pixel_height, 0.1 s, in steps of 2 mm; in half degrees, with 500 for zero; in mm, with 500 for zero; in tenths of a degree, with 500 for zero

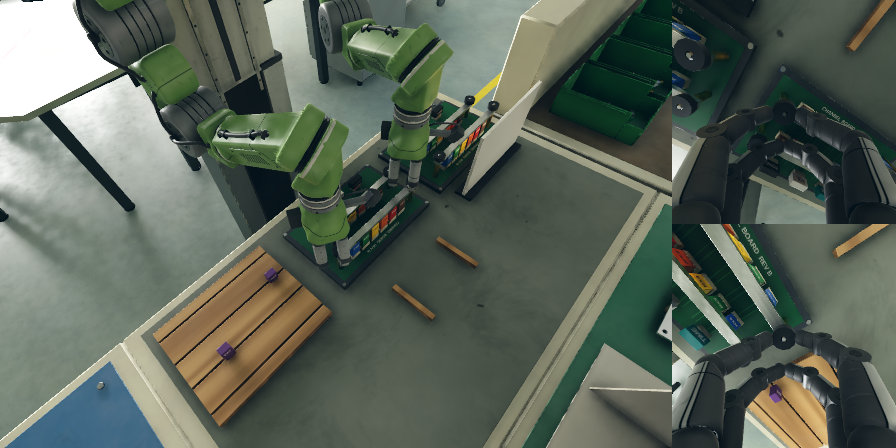R -52 548 321, -1 100 0, 27 0 -96, 19, tips 18 -17 146, 18 18 147, -18 7 143, -18 -6 143. L 97 548 485, -1 100 0, -20 0 -98, 19, tips 18 17 147, 18 -18 147, -18 -6 143, -18 7 142. Base. Camera 1492, -6 82 57, 100 7 0

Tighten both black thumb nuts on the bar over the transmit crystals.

R330251476501446499501t500498500i500500499m500502500r500499500 L404177476500447499501t500501500i500499500m500498500r500502500 B500500500
